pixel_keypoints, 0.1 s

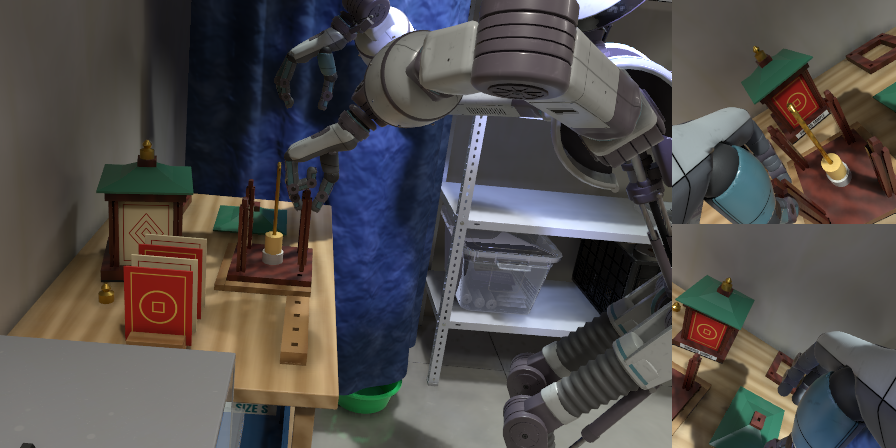R -69 -284 1515, -9 93 35, -100 -8 -5, 55, tips 21 20 153, 30 96 155, 6 96 155. L -57 -42 1293, -11 93 35, 99 8 10, 4, tips 22 -40 153, 25 -73 155, 9 -55 78. Base. Camera 1410, 10 -93 -35

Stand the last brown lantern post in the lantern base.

R473235498487317499452312498t500500500 L476381500474469501465468501t501492498i501509497m500501501 B500500500
